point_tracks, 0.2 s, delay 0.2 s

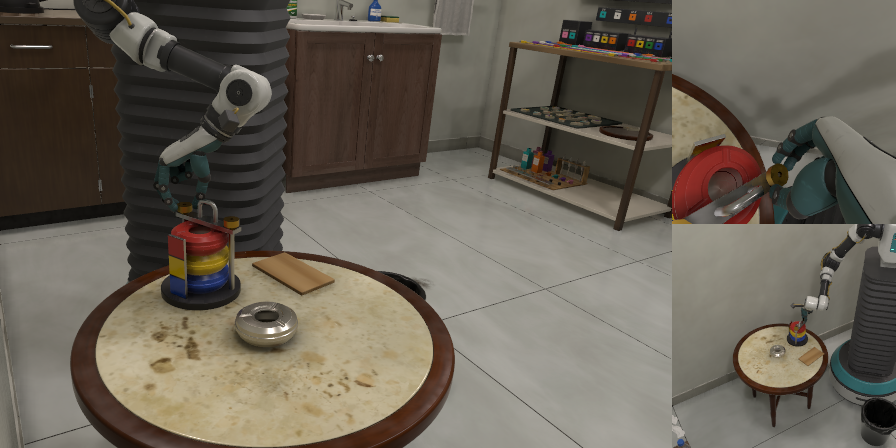R -269 -39 1033, -6 92 38, -99 -2 -11, 22, tips 12 28 124, 25 64 126, 6 65 125, -10 41 57, -22 41 52. Base. Camera 1030, 6 -92 -38
0: (180.8, 134.9, 0.988)
1: (195.3, 201.6, 1.035)
2: (171.4, 201.0, 1.031)
3: (0.012, 0.028, 0.124)
4: (0.025, 0.064, 0.126)
5: (0.006, 0.065, 0.125)
6: (-0.010, 0.041, 0.057)
7: (-0.022, 0.041, 0.052)
base: (0.000, 0.000, 0.000)

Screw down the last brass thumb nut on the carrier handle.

0: (180.8, 134.5, 0.989)
1: (196.7, 199.2, 1.046)
2: (169.9, 202.6, 1.022)
3: (0.012, 0.025, 0.124)
4: (0.025, 0.068, 0.126)
5: (0.006, 0.068, 0.125)
6: (-0.010, 0.041, 0.058)
7: (-0.021, 0.041, 0.053)
